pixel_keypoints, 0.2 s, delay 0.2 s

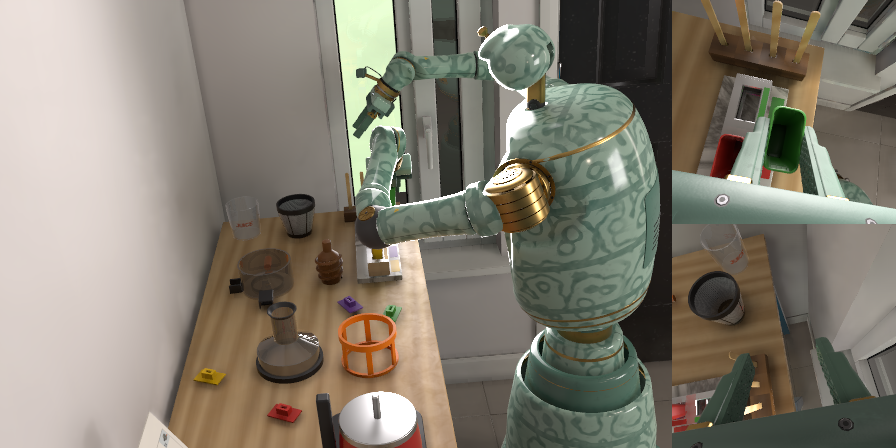R 61 -265 2250, -57 73 38, -1 -46 89, 57. L 139 -94 2091, 8 47 88, 100 -8 -4, 27. Base. Camera 1040, -10 -88 -46

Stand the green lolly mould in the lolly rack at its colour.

R546306500 L543407508552441508537444508 B500500500
